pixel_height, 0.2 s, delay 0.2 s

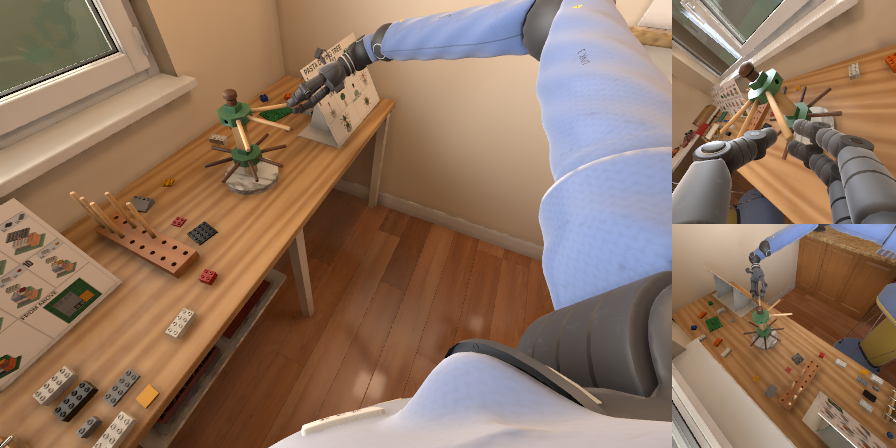R -128 449 864, -82 43 -37, 1 66 75, 16, tips 0 -20 176, 15 21 178, -15 16 177. Base. Camera 687, 0 76 65, 100 0 0

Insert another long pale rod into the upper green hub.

R297097252499500500502t500499500i500499500m500503501 B500500500
